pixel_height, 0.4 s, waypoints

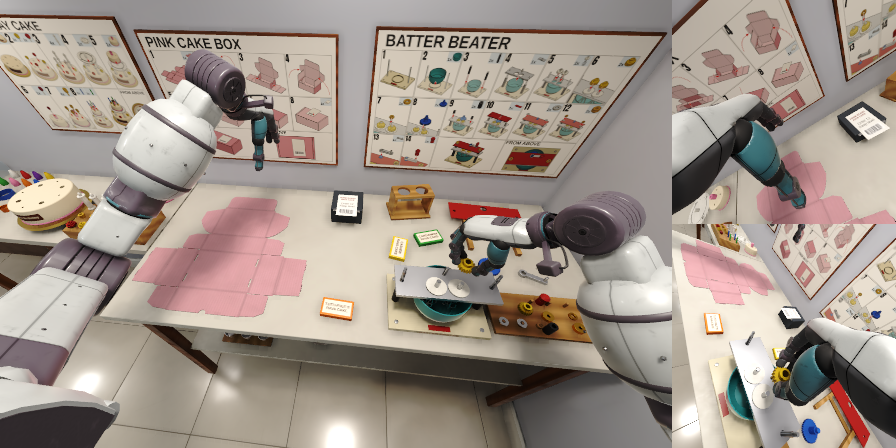R 310 506 352, 1 100 1, -58 0 81, 24, tips 22 34 153, 33 79 155, 9 79 154. L -199 401 665, 0 100 0, -12 0 -99, 119, tips 21 13 152, 30 -130 154, 6 -130 154. Base. Camera 748, 0 73 68, 100 0 0

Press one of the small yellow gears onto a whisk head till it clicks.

R444271202500494501485t502514497i499491498m500495498 L265149348500500500500 B500500500
